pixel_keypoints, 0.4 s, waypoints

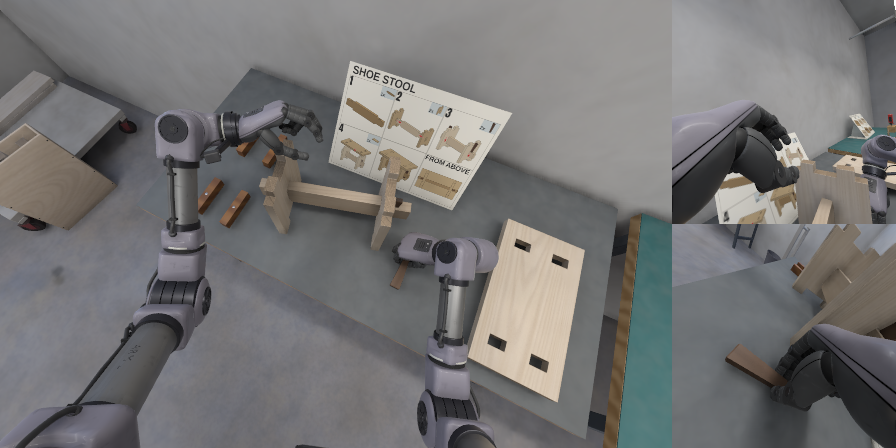R 194 106 780, 0 36 93, -90 -41 16, 15, tips 15 29 125, 21 59 126, 5 58 127, -11 40 66, -27 38 60. L -53 -160 561, 78 41 46, -60 69 41, 33, tips 15 -23 124, 23 -71 125, 5 -71 126, -11 -40 66, -27 -38 59. Base. Camera 781, 0 -36 -93

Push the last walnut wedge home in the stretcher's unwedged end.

R579537500571556501564552499t502519494i499491497m500491496r500500498l500500498 L419329500465399502481364498t500500500i500500500m500500500r500500501l500499500 B500500500
